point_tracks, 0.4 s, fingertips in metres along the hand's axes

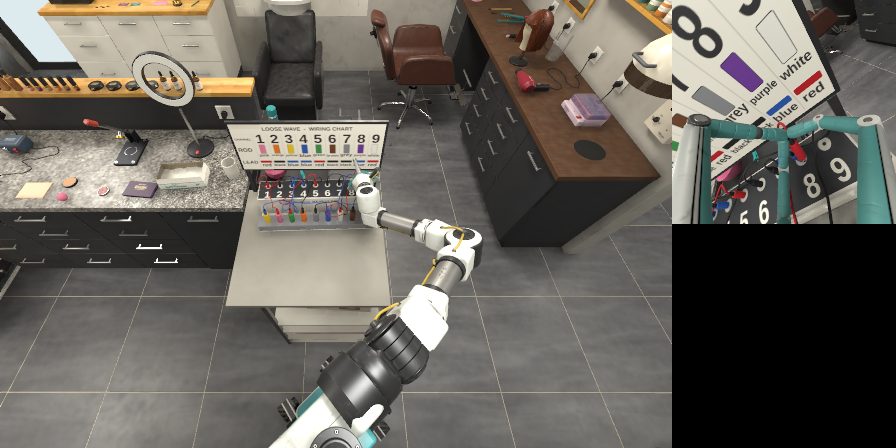R 98 -244 1281, -5 -53 84, 36 78 51, 0, tips 0 0 166, 8 6 166, -7 4 166. Base. Head -42 57. Camera 2044, 0 -53 -85
0: (360.7, 178.9, 1.180)
1: (356.5, 166.0, 1.276)
2: (357.9, 170.0, 1.286)
3 thumb: (0.000, 0.000, 0.166)
4 index: (0.008, 0.006, 0.166)
5 middle: (-0.007, 0.004, 0.166)
base: (0.000, 0.000, 0.000)
head: (-0.725, 1.003)

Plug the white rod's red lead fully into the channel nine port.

0: (366.4, 179.0, 1.225)
1: (361.8, 165.8, 1.319)
2: (363.2, 169.6, 1.329)
3 thumb: (0.000, 0.006, 0.163)
4 index: (0.001, 0.000, 0.162)
5 middle: (-0.001, 0.001, 0.163)
head: (-0.723, 1.003)
